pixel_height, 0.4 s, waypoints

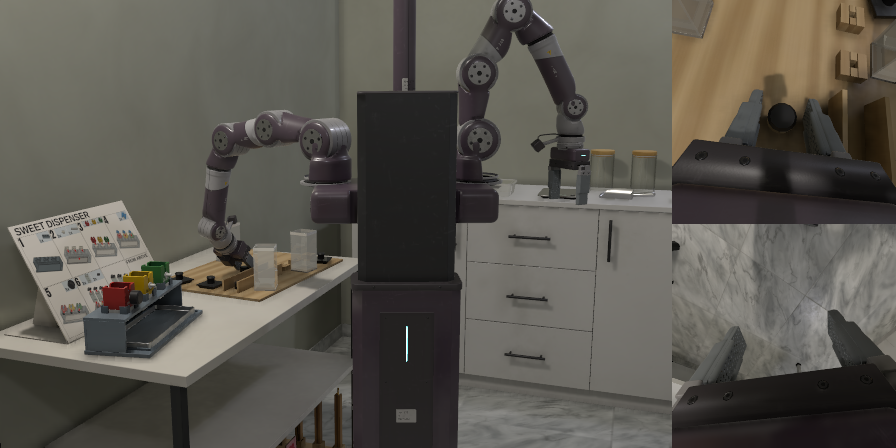R 577 293 1873, 0 100 0, -37 0 93, 94. L -285 562 2281, 33 66 67, 89 0 -45, 48. Base. Camera 592, 0 19 98, 100 1 0

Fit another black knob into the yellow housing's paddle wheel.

R567196299 L245266026500500500500 B500500500
